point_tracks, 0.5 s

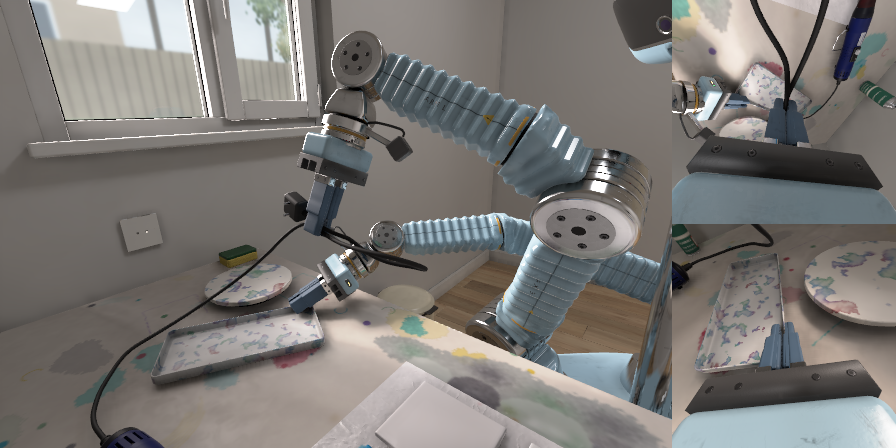R -78 160 637, -83 56 -9, -27 -26 93, 6. L -27 3 460, -29 95 15, -67 -9 -73, 6. Camera 348, -7 -96 -28
0: (345.3, 268.5, 0.647)
1: (297.3, 305.6, 0.625)
2: (295.3, 299.4, 0.649)
10: (340.6, 143.7, 0.442)
11: (310.1, 224.0, 0.450)
12: (322.7, 225.5, 0.469)

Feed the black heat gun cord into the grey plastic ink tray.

0: (345.3, 269.9, 0.648)
1: (297.5, 307.3, 0.625)
2: (295.5, 300.8, 0.650)
10: (348.3, 141.4, 0.438)
11: (321.4, 223.4, 0.451)
12: (337.0, 225.9, 0.461)
